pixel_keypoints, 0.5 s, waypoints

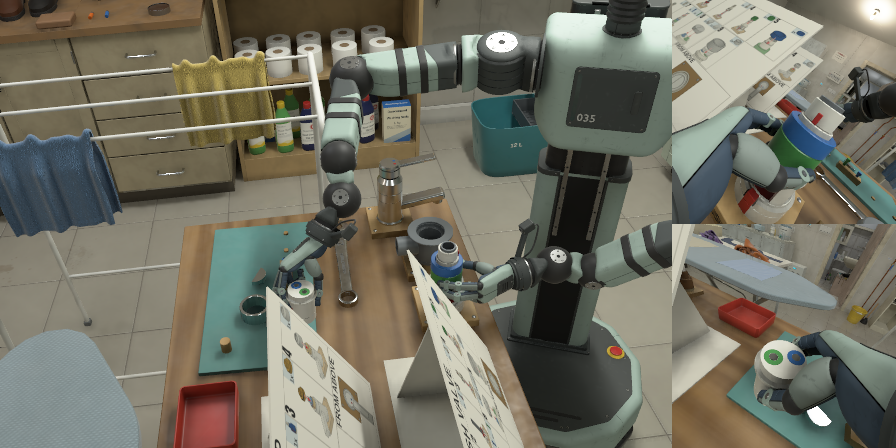R -61 142 1191, 12 99 9, -99 13 -9, 39, tips 13 14 104, 20 64 105, 5 65 105, -8 35 47. L 214 97 1240, -91 -15 40, 41 -57 71, 52, tips 16 -9 105, 20 -73 107, 6 -72 105, -9 -37 48. Base. Camera 950, -6 -78 -62

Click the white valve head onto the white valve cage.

R464504490496589500476603490t503535488i498481496m500481494r500499501 L674596504615566500607594509t498461488i498511500m498523494r500500499 B500500500
